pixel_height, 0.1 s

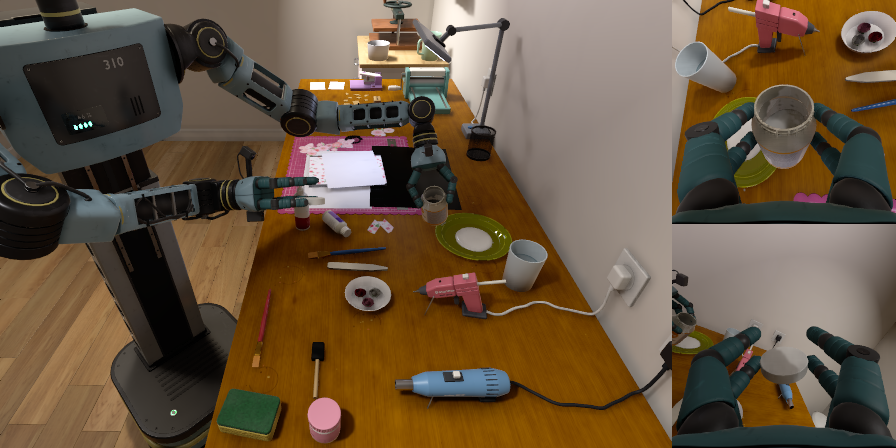R -59 419 638, 97 -17 -19, -25 -49 -83, 47, tips 19 -32 131, 19 31 131, -19 32 131, -19 -32 131. L 236 579 834, 13 76 -64, -97 22 7, 53, tips 19 34 130, 19 -35 131, -19 -37 131, -19 36 131. Camera 711, -1 61 79, 100 1 0

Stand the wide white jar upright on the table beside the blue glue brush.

R305190292500500500501t500500500i500500500m500460485r500540485 L413203133494521509485t499484497i500526494m500528493r500471493
